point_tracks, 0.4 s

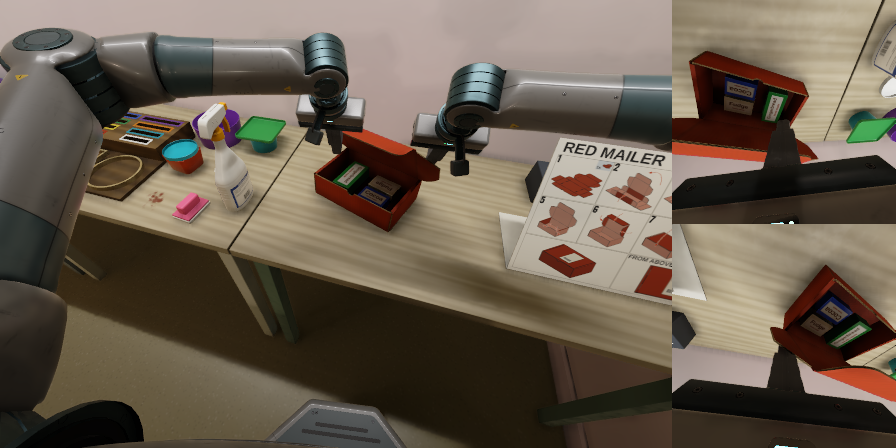R 224 -151 651, 10 12 99, -98 -17 12, 0. L 3 -188 676, 8 21 97, -99 -13 11, 0. Base. Camera 1351, 0 -65 -76
0: (444.4, 137.8, 0.532)
1: (433.8, 160.1, 0.650)
2: (425.2, 158.9, 0.652)
10: (331.4, 118.5, 0.559)
11: (332.1, 146.3, 0.677)
12: (340.1, 147.1, 0.675)
base: (0.000, 0.000, 0.000)

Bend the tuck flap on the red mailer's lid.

0: (441.4, 181.9, 0.544)
1: (431.9, 178.9, 0.659)
2: (423.2, 178.1, 0.661)
10: (330.6, 159.1, 0.556)
11: (331.0, 164.9, 0.675)
12: (339.1, 165.2, 0.674)
